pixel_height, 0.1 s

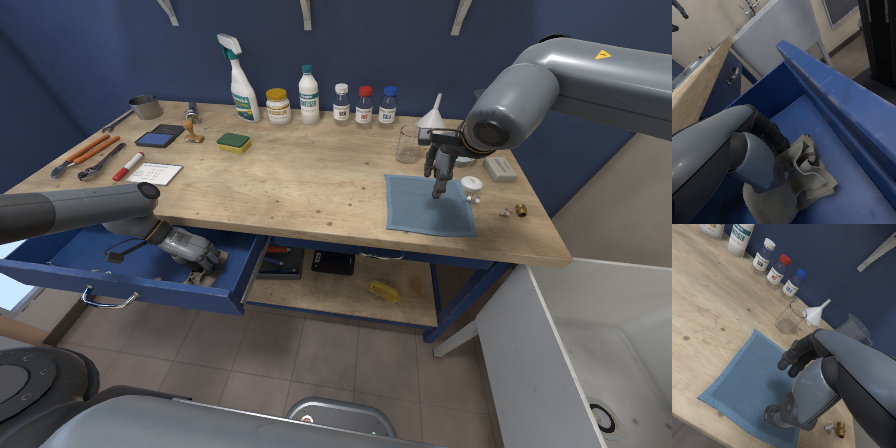R 208 332 406, 1 100 0, 13 0 99, 50, tips 17 13 124, 26 79 125, 6 80 125, -16 80 121. L -364 597 348, 3 100 -1, -100 3 9, 2, tips 17 -40 121, 24 -58 123, 6 -59 124, -13 -56 121. Camera 625, 0 76 65, 100 0 0

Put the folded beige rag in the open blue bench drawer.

R434180293500500500500t500500500i500500500m500500500r500500500 L197264056500500500498t501495498i500503499m500503500r500501500
